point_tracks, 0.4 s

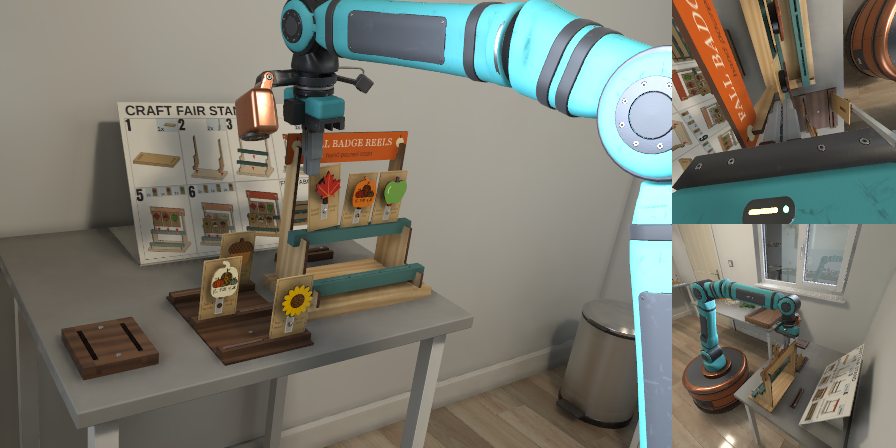R -39 -93 1088, -4 92 40, 56 35 -75, 1. Camera 518, 13 -93 -33
0: (312.6, 92.5, 1.041)
1: (307.5, 164.1, 1.096)
2: (314.3, 167.7, 1.080)

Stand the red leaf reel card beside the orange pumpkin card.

0: (319.8, 95.5, 1.050)
1: (310.2, 166.9, 1.101)
2: (316.7, 170.5, 1.086)
